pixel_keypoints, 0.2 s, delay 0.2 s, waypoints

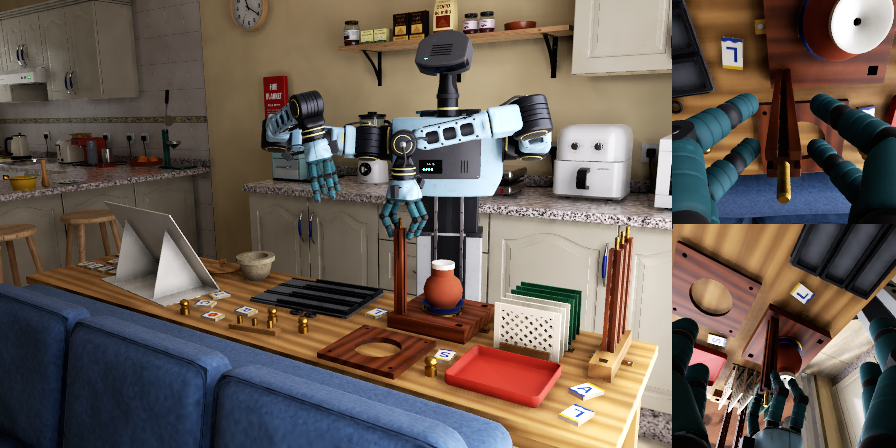R -21 -81 1470, 23 96 18, 10 -20 97, 112, tips 19 -66 131, 19 66 131, -19 66 131, -19 -66 131. L 171 19 1454, 3 98 21, 78 11 -62, 34, tips 18 25 131, 19 -25 131, -19 -26 131, -19 26 131. Base. Camera 556, -2 -98 -20

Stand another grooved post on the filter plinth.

R479382500488457500493445500t500500500i500500500r500500500 L566432498577505497555501500t500500500i500499500m500499500r500501500 B500500500
